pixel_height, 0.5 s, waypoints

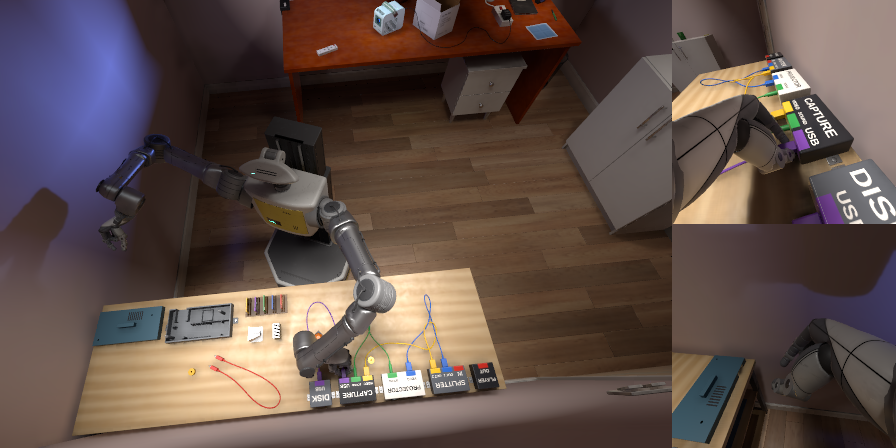R -891 1092 462, -4 82 -57, -100 0 8, 12, tips 15 31 134, 16 71 136, 7 47 80, -11 44 71. L -16 1305 23, 11 90 -43, -99 4 -16, 2, tips 17 -39 133, 17 -65 135, 7 -49 68, -11 -47 60. Base. Camera 1335, -3 89 45, 100 3 0

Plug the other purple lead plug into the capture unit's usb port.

R117247243500500500499t500500500i500500500m500500500r500500499 L342371031499500500498t501488496i502514496m500500499r500500500 B500500500
